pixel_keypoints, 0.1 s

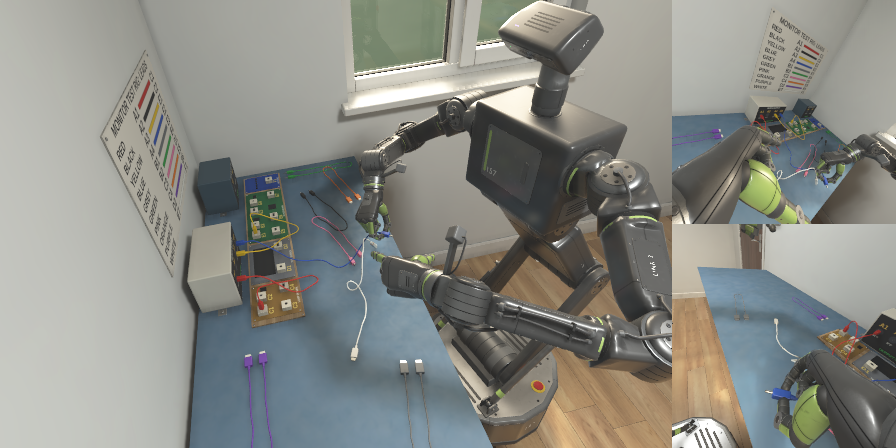R 141 37 1185, 43 83 35, -61 55 -56, 1, tips 16 34 107, 18 56 110, 7 45 63, -10 43 56, -22 41 51. L 137 67 848, 17 -18 97, 98 4 -17, 72, tips 15 12 123, 15 -106 124, 6 -43 75, -10 -40 66, -22 -39 60. Base. Camera 898, -9 -76 -65

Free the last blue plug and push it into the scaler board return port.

R531465500548515498546520502t501513494i503486491m500500500r500500500l500500500 L563572500588548499541545501t500500500i500500500m500500500r500500500l500500500 B500500500
